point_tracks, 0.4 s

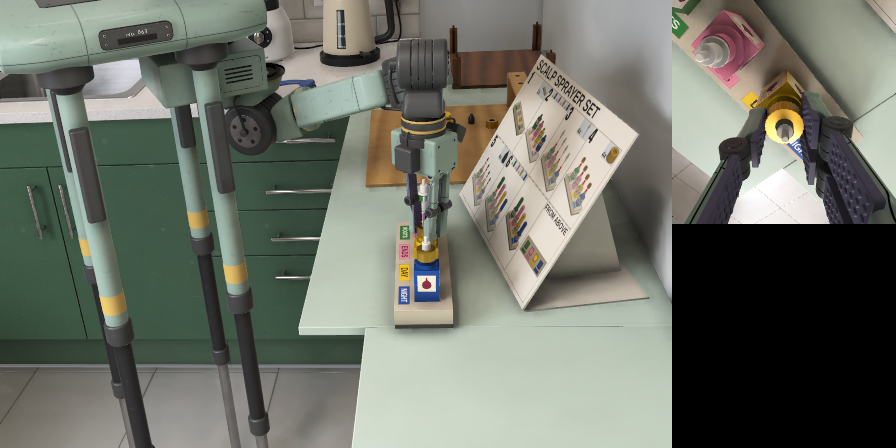R 134 0 1268, 6 90 44, 69 28 -66, 25. Base. Camera 1585, -7 -89 -44
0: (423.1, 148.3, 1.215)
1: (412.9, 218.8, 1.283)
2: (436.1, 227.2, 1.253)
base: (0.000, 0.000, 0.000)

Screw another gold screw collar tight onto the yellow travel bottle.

0: (423.3, 149.2, 1.215)
1: (425.7, 220.7, 1.276)
2: (424.0, 226.6, 1.259)
